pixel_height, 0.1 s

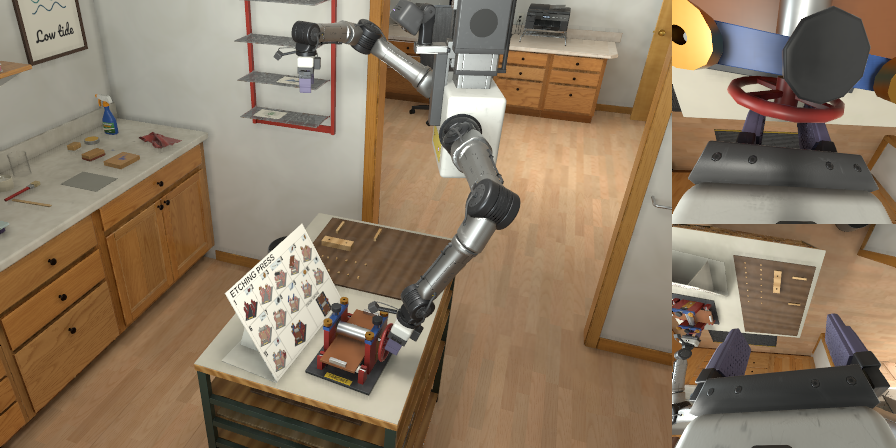R -95 571 1935, 0 100 0, 5 0 100, 94. L 179 1096 1215, -27 95 13, 43 0 90, 40. Base. Camera 1195, 0 50 86, 100 -1 0

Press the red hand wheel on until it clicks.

R306084624 L398336125500500500540 B500500500
